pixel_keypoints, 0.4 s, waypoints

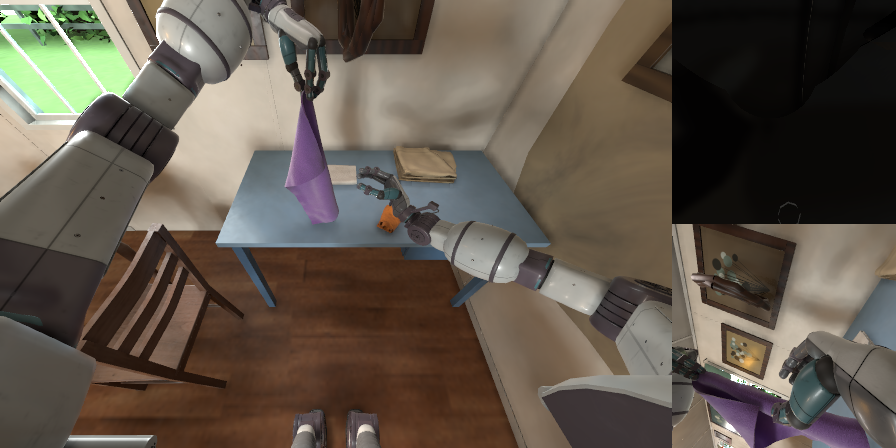R 90 -144 732, -95 -25 -16, 11 -78 61, 43, tips 21 26 153, 30 90 155, 6 89 155. L -66 -332 564, 11 75 65, -89 -21 40, 0, tips 22 -42 155, 29 -61 154, 6 -60 154. Base. Head 0 50. Camera 1544, 0 -64 -77

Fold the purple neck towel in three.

R547457517518446487518430482t500500500i500499500m500500500 L463194464470292469475292466t501476492i500511495m500504498 B500500500 E500500
